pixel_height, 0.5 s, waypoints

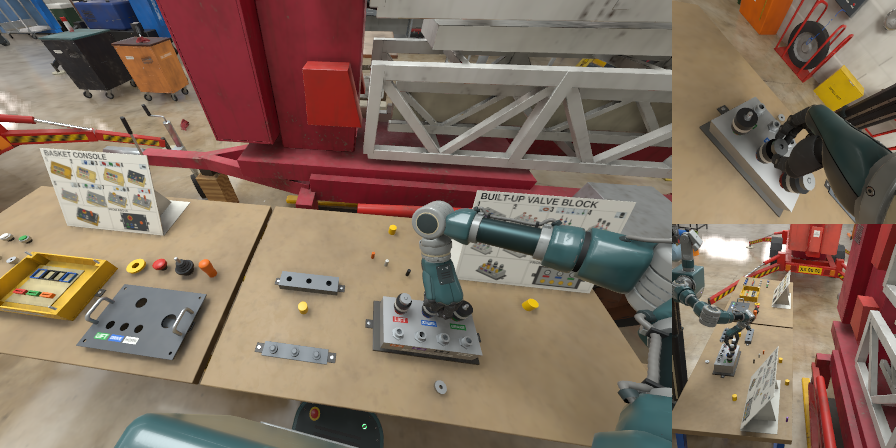R 249 546 219, 3 100 0, 21 -1 -98, 20, tips 15 28 124, 24 63 126, 7 63 125, -10 40 62, -21 40 55. Base. Camera 697, 0 76 65, 100 0 0

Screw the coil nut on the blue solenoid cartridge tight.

R436300150500622502485t503516495i498492498m499493497r500501494l500501496 B500500500
